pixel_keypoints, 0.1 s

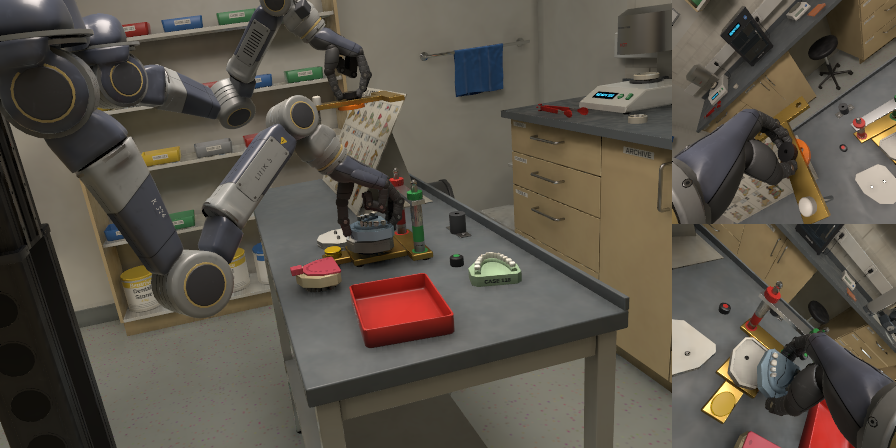R 59 0 980, 13 94 31, 95 -21 24, 67, tips 15 5 125, 23 87 125, 6 87 125, -9 40 58, -21 40 53. L 29 -277 1148, 13 94 31, -97 18 -14, 24, tips 16 -25 125, 24 -64 125, 6 -64 125, -10 -43 56, -22 -42 51. Base. Camera 393, -13 -94 -31

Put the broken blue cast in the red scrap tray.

R529412447518522445555506453t501522498i499489499m500489498r499500499l500501499 L505213499506303500519300498t501481495i499509498m499509496r500500500l501501501 B500500500
